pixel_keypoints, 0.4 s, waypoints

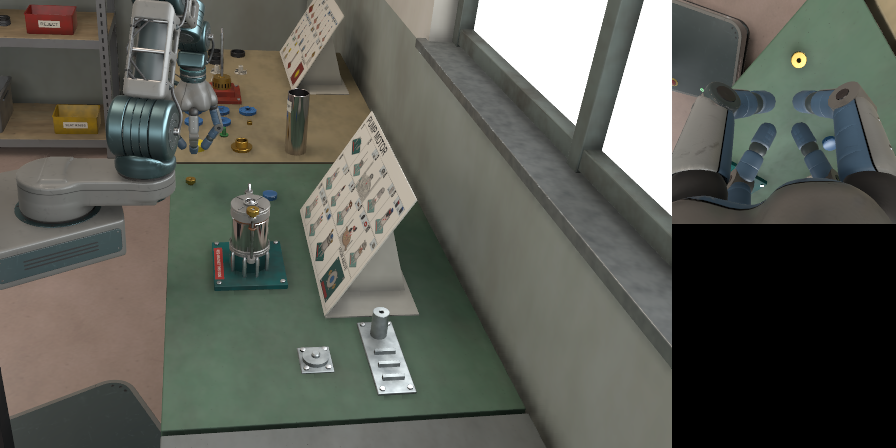R -341 -195 1841, -8 86 50, 98 -1 19, 32, tips 0 -26 157, 26 0 157, 0 25 158, -26 0 157. Base. Camera 919, 8 -86 -50

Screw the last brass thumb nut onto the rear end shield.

R353326530343395526366391533t500500500i500500500m500500500r500500500
